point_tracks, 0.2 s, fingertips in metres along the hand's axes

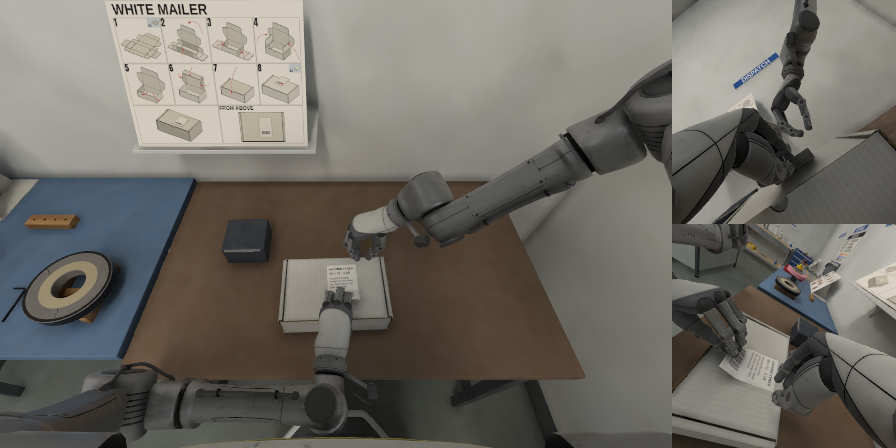R 67 76 726, -2 67 74, -99 -13 8, 10, tips 16 37 134, 25 64 135, 6 64 135, -12 65 131. L 15 176 695, 5 -28 96, -5 96 29, 0, tips 17 -43 134, 24 -55 134, 8 -53 133, -11 -48 129. Base. Head 0 52. Camera 759, 0 -62 -78
0: (367.1, 221.2, 0.637)
1: (368.1, 254.6, 0.725)
2: (355.9, 253.0, 0.728)
3 thumb: (0.016, 0.037, 0.134)
4 index: (0.025, 0.064, 0.135)
5 middle: (0.006, 0.064, 0.135)
6 ring: (-0.012, 0.065, 0.131)
10: (339.6, 329.1, 0.580)
11: (341.3, 300.9, 0.698)
12: (341.7, 293.4, 0.692)
13 thumb: (0.017, -0.043, 0.134)
14 index: (0.024, -0.055, 0.134)
15 middle: (0.008, -0.053, 0.133)
16 ring: (-0.011, -0.048, 0.129)
base: (0.000, 0.000, 0.000)
head: (0.000, 0.899)

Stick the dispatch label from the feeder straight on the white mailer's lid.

0: (348.7, 228.2, 0.644)
1: (351.9, 260.4, 0.732)
2: (340.0, 258.8, 0.734)
10: (339.3, 329.0, 0.580)
11: (341.0, 300.8, 0.698)
12: (341.5, 293.4, 0.692)
13 thumb: (0.012, -0.069, 0.122)
14 index: (0.022, -0.042, 0.128)
15 middle: (0.006, -0.042, 0.126)
head: (-0.001, 0.899)
